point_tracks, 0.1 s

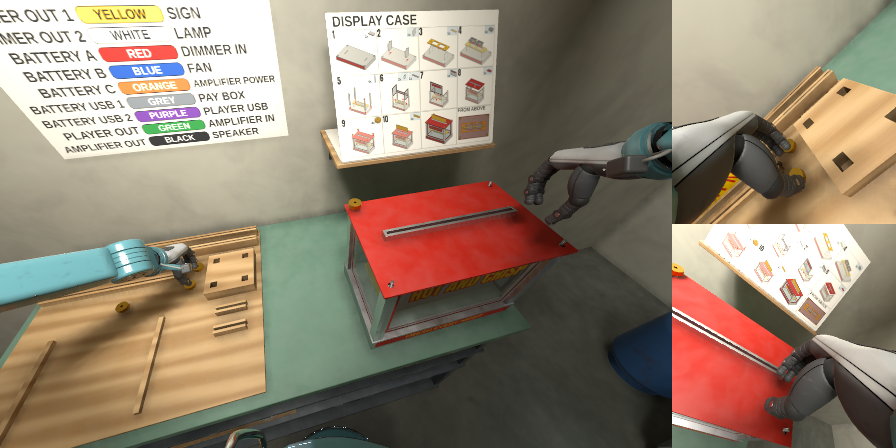R 361 -29 419, 0 71 70, 0 -70 71, 36, tips 15 21 124, 21 72 125, 4 72 126. L -409 138 674, 0 72 70, 24 67 -70, 42, tips 15 -19 124, 21 -75 125, 5 -75 125. Base. Head 0 45. Camera 644, 0 -71 -70
0: (594.7, 140.5, 0.334)
1: (552.5, 217.1, 0.399)
2: (532.7, 196.1, 0.438)
3: (0.015, 0.021, 0.124)
4: (0.021, 0.072, 0.125)
5: (0.004, 0.072, 0.126)
10: (168.1, 244.2, 0.590)
11: (186.9, 281.6, 0.652)
12: (190.9, 263.6, 0.695)
13: (0.015, -0.019, 0.124)
14: (0.021, -0.075, 0.125)
15: (0.005, -0.075, 0.125)
base: (0.000, 0.000, 0.000)
head: (0.001, 0.780)

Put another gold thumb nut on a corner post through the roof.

0: (594.6, 140.6, 0.334)
1: (552.5, 217.2, 0.399)
2: (532.8, 196.1, 0.439)
4: (0.021, 0.071, 0.125)
10: (163.0, 248.4, 0.594)
11: (182.1, 284.9, 0.657)
12: (186.1, 266.7, 0.699)
13: (0.015, -0.018, 0.124)
head: (0.003, 0.779)
